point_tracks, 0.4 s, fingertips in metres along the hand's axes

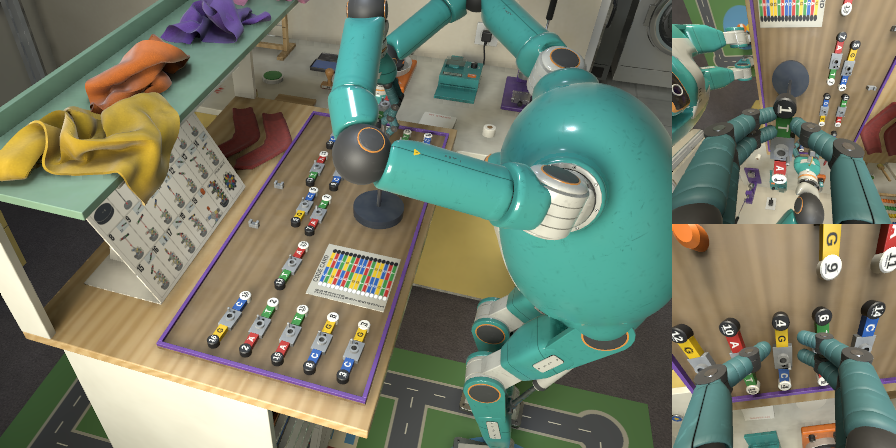R 110 -245 1590, -2 69 73, -93 -27 23, 29, tips 0 -23 146, 12 22 147, -12 23 146. L 88 -228 1200, 14 64 76, -93 -17 32, 12, tips 0 15 145, 12 -15 146, -12 -15 146. Base. Camera 930, 0 -75 -66
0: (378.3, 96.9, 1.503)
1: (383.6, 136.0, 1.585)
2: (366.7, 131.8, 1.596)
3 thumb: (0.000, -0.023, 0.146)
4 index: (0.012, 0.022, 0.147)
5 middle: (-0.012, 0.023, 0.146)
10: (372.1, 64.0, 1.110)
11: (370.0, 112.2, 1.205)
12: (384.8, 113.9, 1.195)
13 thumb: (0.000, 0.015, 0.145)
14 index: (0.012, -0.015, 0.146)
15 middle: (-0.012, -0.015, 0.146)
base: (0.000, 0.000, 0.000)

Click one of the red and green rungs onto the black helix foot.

3 thumb: (0.000, -0.023, 0.145)
4 index: (0.012, 0.022, 0.146)
10: (374.2, 62.6, 1.119)
11: (372.7, 114.0, 1.206)
12: (381.9, 115.1, 1.200)
13 thumb: (0.000, -0.008, 0.134)
14 index: (0.012, 0.002, 0.139)
15 middle: (-0.012, 0.003, 0.138)
